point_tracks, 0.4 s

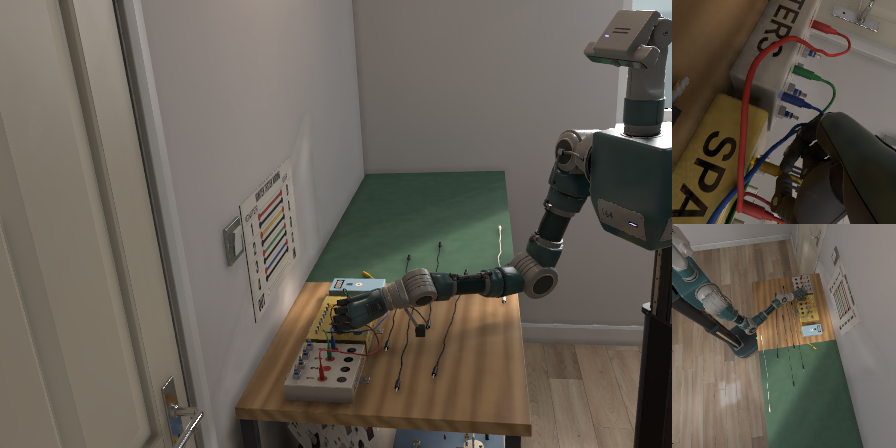R -1 235 1627, -73 20 66, -59 30 -75, 0, tips 17 38 106, 19 53 108, 7 45 63, -10 42 56, -22 42 51. Base. Camera 851, -8 -94 -34
0: (372.0, 313.8, 1.549)
1: (336.8, 317.6, 1.635)
2: (332.0, 320.9, 1.620)
3: (0.017, 0.038, 0.106)
4: (0.019, 0.053, 0.108)
5: (0.007, 0.045, 0.063)
6: (-0.010, 0.042, 0.056)
7: (-0.022, 0.042, 0.051)
base: (0.000, 0.000, 0.000)

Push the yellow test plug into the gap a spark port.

0: (373.0, 318.5, 1.555)
1: (338.3, 322.2, 1.642)
2: (333.4, 325.6, 1.627)
3: (0.020, 0.056, 0.095)
4: (0.023, 0.036, 0.096)
6: (-0.011, 0.042, 0.056)
7: (-0.021, 0.041, 0.051)
